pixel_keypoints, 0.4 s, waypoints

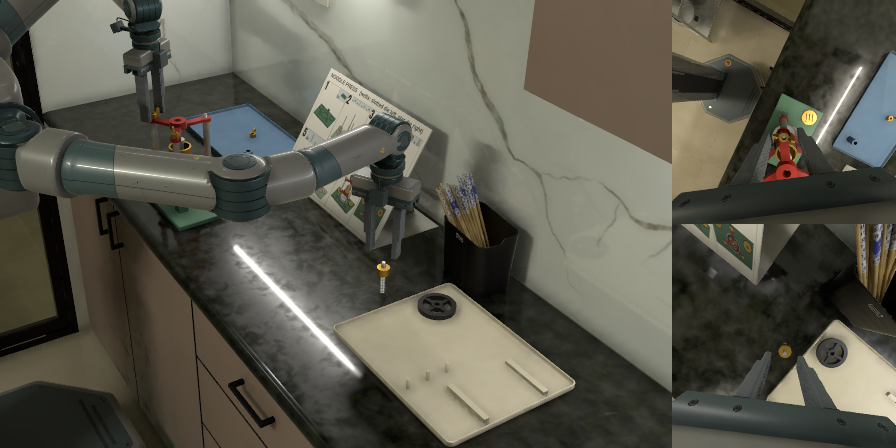R 97 49 1891, -2 85 52, 88 26 -39, 47. L -436 -266 2186, -2 85 52, 38 -48 79, 49. Base. Camera 1140, 1 -85 -52

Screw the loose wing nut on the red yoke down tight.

R548459500 L313261500320330491315334509 B500500500
